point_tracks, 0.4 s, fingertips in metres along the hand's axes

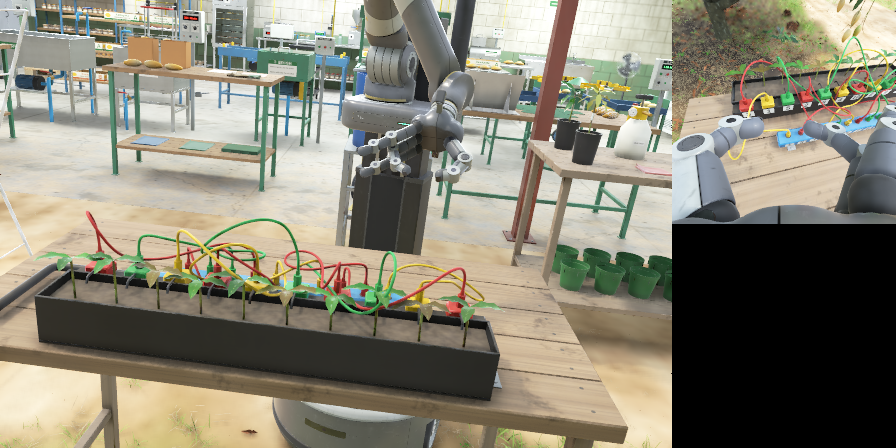R 171 -97 1149, -33 75 -58, -94 -19 29, 48, tips 0 -37 158, 30 125 157, 0 35 160, -30 124 158. Base. Camera 572, 9 -94 -34
0: (434.5, 134.7, 1.218)
1: (437.7, 177.3, 1.139)
2: (404.1, 171.6, 1.159)
3 thumb: (0.000, -0.037, 0.158)
4 index: (0.030, 0.125, 0.157)
5 middle: (0.000, 0.035, 0.160)
6 ring: (-0.030, 0.124, 0.158)
base: (0.000, 0.000, 0.000)

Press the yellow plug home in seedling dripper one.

done
